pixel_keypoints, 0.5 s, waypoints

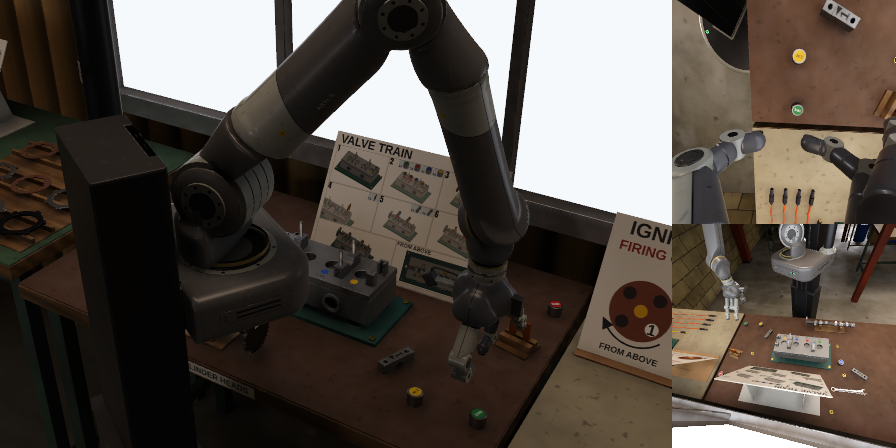R 230 227 1417, -2 86 51, 52 -43 74, 42, tips 0 -35 160, 30 124 157, 0 31 160, -30 124 157. Base. Camera 1078, 0 -86 -51

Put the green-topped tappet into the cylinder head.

R650670552636769549651735550t500500498i500500500m500501500r500500500 B500500500
